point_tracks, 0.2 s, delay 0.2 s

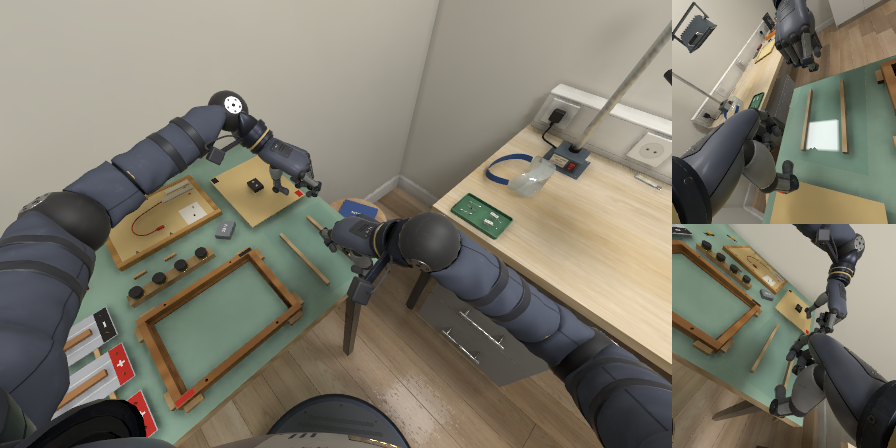R 15 71 542, -9 55 83, -70 -63 34, 25, tips 16 19 106, 17 75 108, 6 44 75, -10 40 66, -21 39 59. L -86 -64 648, 12 64 76, -96 -13 26, 26, tips 17 -19 106, 16 -75 107, 6 -43 74, -10 -40 66, -21 -39 60. Base. Camera 539, 0 -62 -79
0: (351.0, 226.3, 0.442)
1: (351.1, 267.9, 0.534)
2: (334.4, 252.0, 0.550)
3: (0.016, 0.019, 0.106)
4: (0.017, 0.075, 0.108)
5: (0.006, 0.044, 0.075)
6: (-0.010, 0.040, 0.066)
7: (-0.021, 0.039, 0.059)
10: (284.5, 151.8, 0.557)
11: (288.7, 194.2, 0.654)
12: (306.9, 196.3, 0.642)
13: (0.017, -0.019, 0.106)
14: (0.016, -0.075, 0.107)
15: (0.006, -0.043, 0.074)
16: (-0.010, -0.040, 0.066)
17: (-0.021, -0.039, 0.060)
base: (0.000, 0.000, 0.000)

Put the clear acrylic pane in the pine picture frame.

0: (352.3, 248.1, 0.464)
1: (352.2, 284.5, 0.557)
2: (336.0, 268.6, 0.572)
3: (0.016, 0.018, 0.106)
4: (0.016, 0.075, 0.108)
6: (-0.010, 0.040, 0.067)
10: (285.8, 170.1, 0.584)
11: (289.5, 208.3, 0.681)
12: (307.4, 210.5, 0.669)
13: (0.016, -0.019, 0.106)
16: (-0.010, -0.040, 0.067)
17: (-0.022, -0.039, 0.059)
base: (0.000, 0.000, 0.001)
